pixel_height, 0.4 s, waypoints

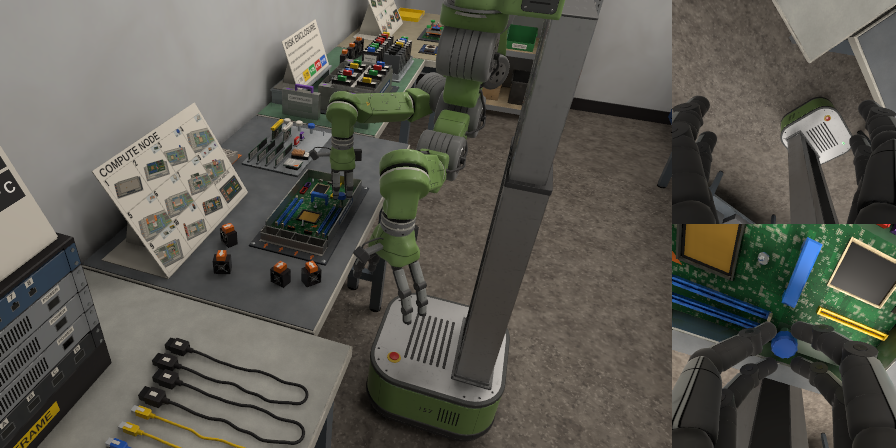R 50 804 1290, 3 100 -1, -7 2 100, 12, tips 19 -14 146, 18 14 147, -18 14 146, -18 -14 146. L 129 684 752, 0 100 0, -58 0 81, 126, tips 18 74 147, 18 -74 147, -18 -74 147, -18 74 147. Base. Camera 863, 2 58 82, 100 -4 0

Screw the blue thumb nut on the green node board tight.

R341192058496398501491t500504500i500495500m500496500r500504500 L387289179 B500500500
